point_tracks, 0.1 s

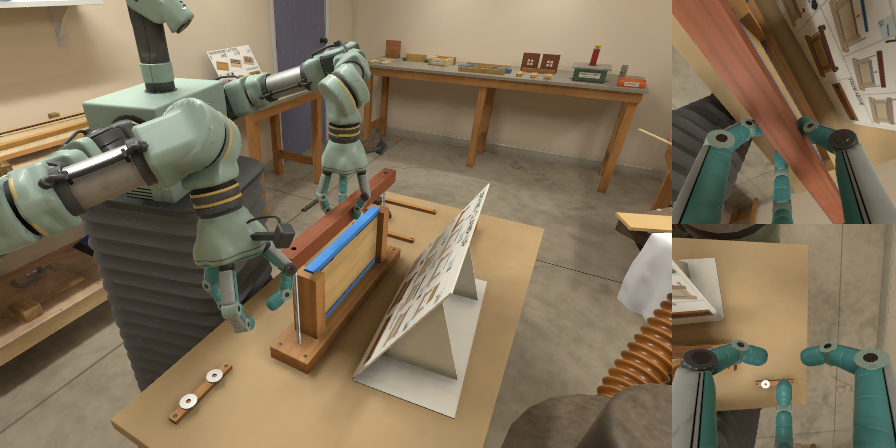R -108 123 550, 22 94 28, -86 32 -41, 40, tips 0 -28 133, 24 14 132, -24 14 133. L 17 -34 867, 1 87 50, 86 24 -44, 38, tips 0 26 151, 22 -17 149, -22 -17 149. Base. Camera 651, 0 -87 -50
0: (227.0, 231.8, 0.516)
1: (273.9, 307.0, 0.562)
2: (231.6, 325.6, 0.537)
3: (0.000, -0.028, 0.133)
4: (0.024, 0.014, 0.132)
5: (-0.024, 0.014, 0.133)
10: (343.3, 152.2, 0.808)
11: (355.8, 210.1, 0.855)
12: (331.3, 203.8, 0.880)
13: (0.000, 0.026, 0.151)
14: (0.022, -0.017, 0.149)
15: (-0.022, -0.017, 0.149)
base: (0.000, 0.000, 0.000)

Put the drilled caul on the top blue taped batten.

0: (226.9, 231.9, 0.516)
1: (273.9, 307.0, 0.562)
2: (231.4, 325.7, 0.537)
5: (-0.024, 0.014, 0.132)
10: (343.2, 161.1, 0.817)
11: (352.3, 217.0, 0.868)
12: (334.4, 212.2, 0.887)
13: (0.000, 0.009, 0.146)
14: (0.018, -0.007, 0.147)
15: (-0.018, -0.007, 0.146)
